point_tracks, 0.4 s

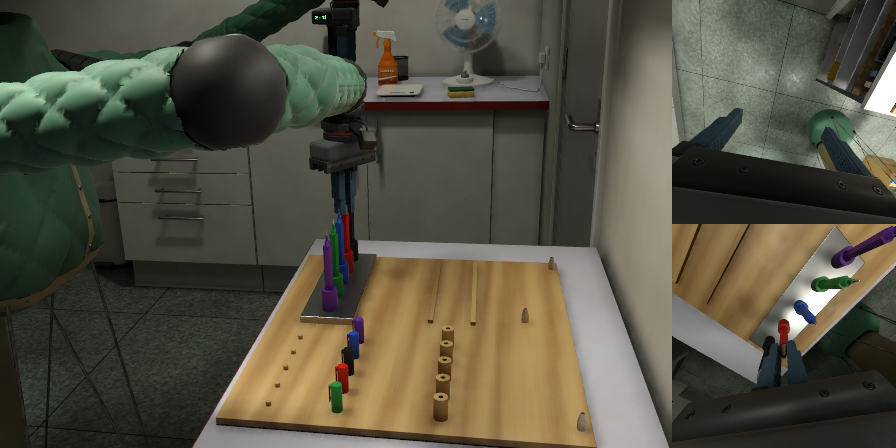R 15 -31 1308, 4 94 34, -75 25 -62, 10. L 27 -388 1786, 4 94 34, -18 34 -92, 110. Base. Camera 555, -4 -94 -34
0: (341.3, 137.1, 1.267)
1: (349.9, 202.9, 1.317)
2: (337.0, 207.0, 1.298)
10: (344.8, 6.5, 1.745)
11: (341.8, 62.9, 1.726)
12: (350.8, 55.5, 1.846)
base: (0.000, 0.000, 0.000)

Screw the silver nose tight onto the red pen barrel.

0: (341.5, 136.8, 1.267)
1: (349.2, 204.0, 1.310)
2: (338.0, 205.4, 1.305)
10: (344.7, 6.6, 1.746)
11: (341.8, 63.1, 1.726)
12: (350.8, 55.6, 1.846)
